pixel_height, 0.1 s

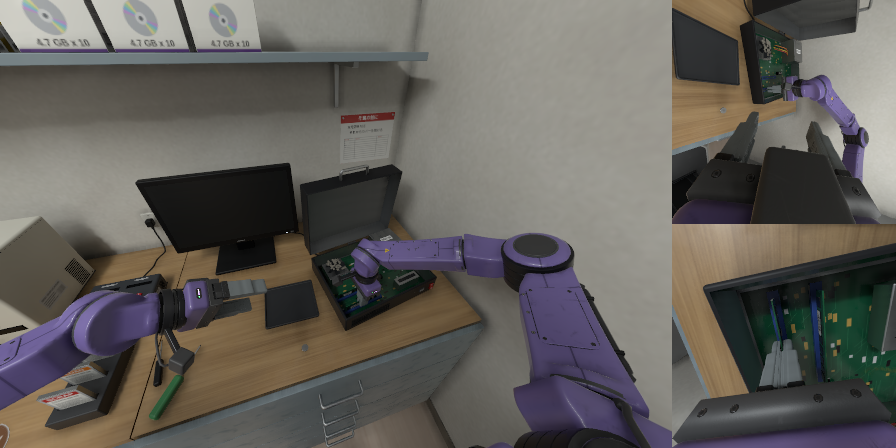R 87 645 427, 0 100 0, -44 0 90, 2. L -174 402 276, 70 48 52, 57 -82 -1, 70. Camera 684, 0 61 79, 100 0 0

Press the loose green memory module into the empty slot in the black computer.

R362300038499500500521 L251295281500500500500
